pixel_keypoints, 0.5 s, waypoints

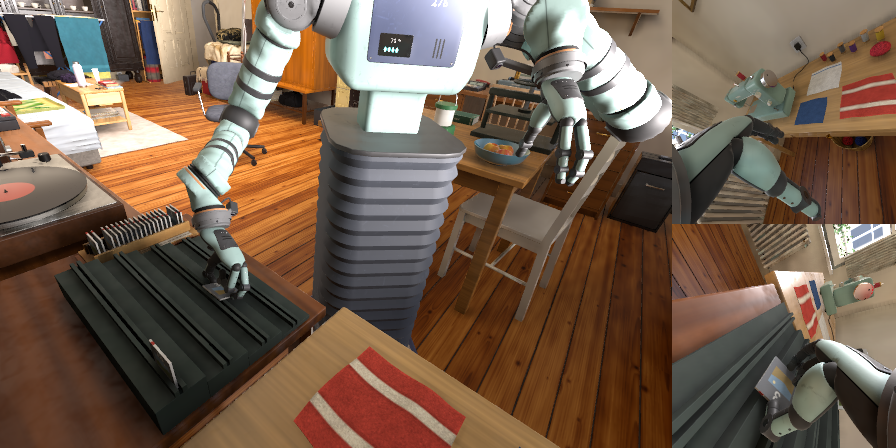R -204 122 598, -30 92 24, 78 38 -49, 29, tips 13 11 91, 13 68 92, 5 37 60. L 300 -89 488, -8 85 52, -13 -53 84, 81, tips 13 10 103, 18 -89 104, 3 -90 105. Base. Camera 1217, 7 -85 -52

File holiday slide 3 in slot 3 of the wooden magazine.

R401508500381593494393606507t500505499i500495499m500500496 L740275500682390500727429500 B500500500
